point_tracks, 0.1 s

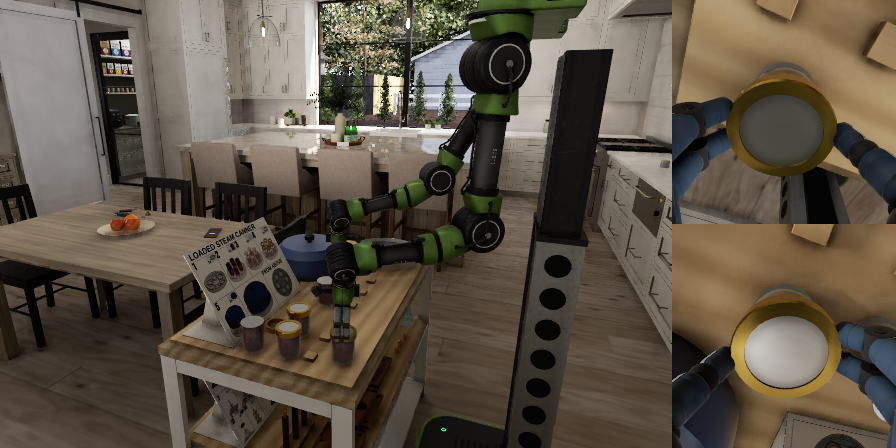R 10 161 1577, 0 96 27, 2 27 -96, 64, tips 0 -40 145, 12 41 146, -12 41 146. L 19 286 1169, -1 96 27, 9 -27 96, 64, tips 0 40 145, 12 -41 146, -12 -41 146. Base. Camera 1516, 0 -96 -29
0: (337.7, 235.6, 1.544)
1: (337.3, 262.8, 1.618)
2: (338.0, 271.4, 1.537)
3: (0.000, -0.040, 0.145)
4: (0.012, 0.041, 0.146)
5: (-0.012, 0.041, 0.146)
10: (342.5, 287.8, 1.136)
11: (343.1, 321.2, 1.209)
12: (341.0, 336.8, 1.128)
13: (0.000, 0.040, 0.145)
14: (0.012, -0.041, 0.146)
15: (-0.012, -0.041, 0.146)
base: (0.000, 0.000, 0.000)

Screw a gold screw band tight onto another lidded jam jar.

0: (337.7, 236.1, 1.544)
1: (337.4, 263.2, 1.617)
2: (338.2, 271.8, 1.536)
3: (0.000, -0.042, 0.145)
4: (0.012, 0.043, 0.146)
5: (-0.012, 0.043, 0.146)
10: (342.3, 288.4, 1.136)
11: (343.0, 321.6, 1.209)
12: (340.9, 337.4, 1.128)
13: (0.000, 0.042, 0.145)
14: (0.012, -0.043, 0.146)
15: (-0.012, -0.043, 0.146)
